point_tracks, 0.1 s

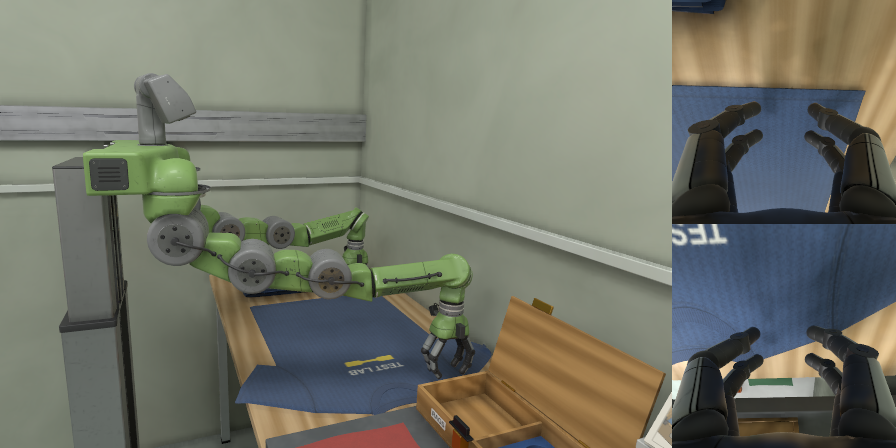R 279 362 1157, -2 98 21, 94 -6 34, 51, tips 18 -34 147, 18 33 147, -18 33 147, -18 -34 147. L 67 233 1708, -3 98 22, 94 -5 35, 51, tips 18 34 147, 18 -34 146, -18 -34 146, -18 34 146. Base. Camera 650, 2 -98 -22
0: (449.1, 322.1, 1.131)
1: (433.4, 368.7, 1.145)
2: (457.6, 364.1, 1.169)
3: (0.018, -0.034, 0.147)
4: (0.018, 0.033, 0.147)
5: (-0.018, 0.033, 0.147)
6: (-0.018, -0.034, 0.147)
10: (354.1, 254.5, 1.681)
11: (361.7, 284.5, 1.720)
12: (344.0, 286.4, 1.695)
13: (0.018, 0.034, 0.147)
14: (0.018, -0.034, 0.146)
15: (-0.018, -0.034, 0.146)
16: (-0.018, 0.034, 0.146)
base: (0.000, 0.000, 0.000)

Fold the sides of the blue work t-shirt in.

0: (448.9, 323.9, 1.133)
1: (433.2, 370.4, 1.146)
2: (457.5, 365.8, 1.171)
3: (0.018, -0.034, 0.146)
4: (0.018, 0.034, 0.147)
5: (-0.018, 0.034, 0.147)
10: (354.1, 255.8, 1.682)
11: (361.8, 285.7, 1.721)
12: (344.0, 287.6, 1.696)
13: (0.018, 0.033, 0.147)
